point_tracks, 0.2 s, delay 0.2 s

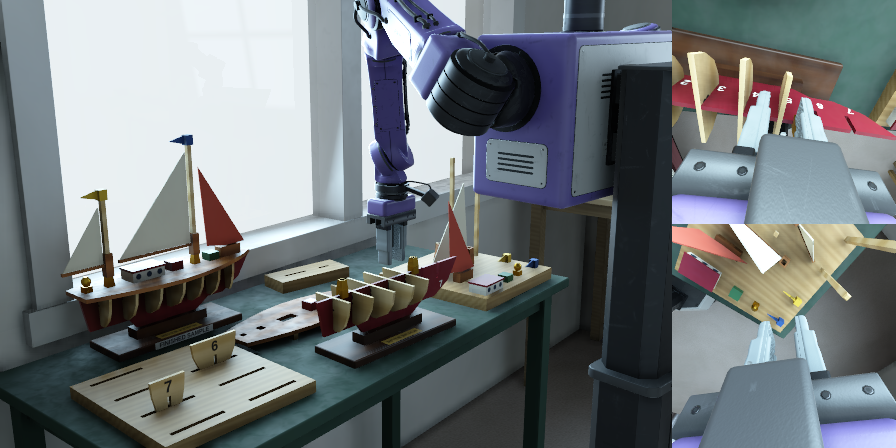R 357 -142 1867, 2 97 24, -9 -24 97, 24. L 113 65 1572, 2 97 24, 71 -18 68, 30. Base. Camera 598, -2 -97 -24
0: (485.0, 113.5, 1.838)
1: (486.2, 165.2, 1.846)
2: (481.1, 162.2, 1.888)
10: (390.7, 197.1, 1.543)
11: (398.8, 252.6, 1.589)
12: (382.4, 257.8, 1.555)
base: (0.000, 0.000, 0.000)

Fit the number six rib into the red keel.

0: (484.9, 113.5, 1.838)
1: (486.0, 165.2, 1.846)
2: (480.9, 162.1, 1.888)
10: (350.7, 186.8, 1.530)
11: (356.0, 242.4, 1.582)
12: (346.5, 248.7, 1.537)
